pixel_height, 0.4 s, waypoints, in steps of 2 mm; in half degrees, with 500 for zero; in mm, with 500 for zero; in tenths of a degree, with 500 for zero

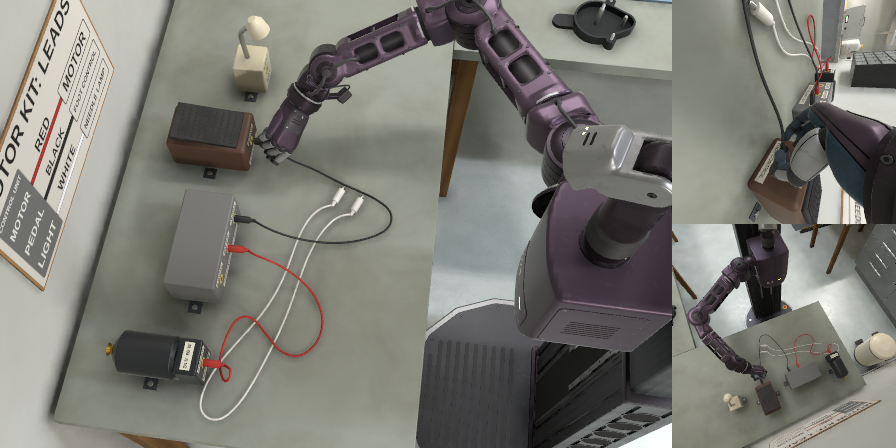R -159 1220 718, -64 75 15, -13 9 -99, 8, tips 15 25 90, 15 53 92, 6 37 57, -8 34 51, -18 33 46. Base. Camera 2079, -2 91 41, 100 3 0

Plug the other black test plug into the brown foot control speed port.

R268144430500500500493t500505500i500495500m500499504r500499505l500500505 B500500500
